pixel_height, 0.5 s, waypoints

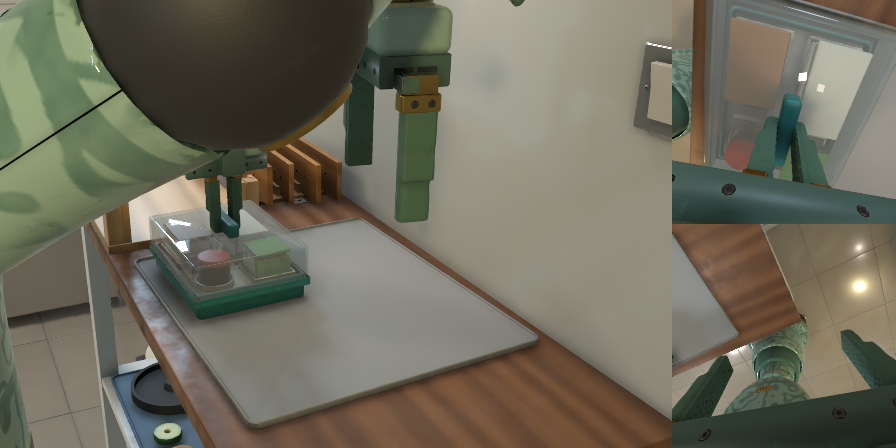R 35 181 542, 0 100 0, 26 0 -97, 110. L -145 408 1013, 1 100 -1, 88 -1 47, 15. Base. Camera 503, 0 38 93, 100 -1 0

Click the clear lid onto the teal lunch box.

R384171322500500500500 L224217098499500501485 B500500500
